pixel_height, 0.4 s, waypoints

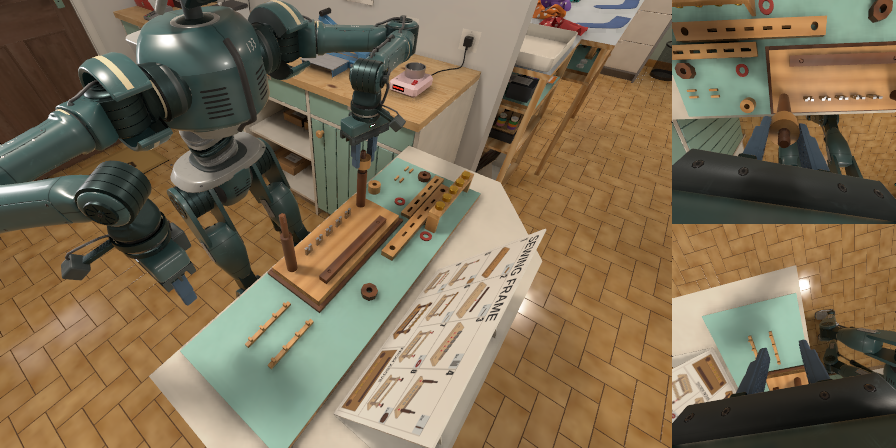R -265 470 292, 0 100 0, -78 0 63, 42. L 60 507 686, 0 100 0, -81 0 -59, 36. Base. Camera 712, -1 74 68, 100 2 0

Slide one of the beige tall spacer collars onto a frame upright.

R178287242 L362165184500499501465 B500500500
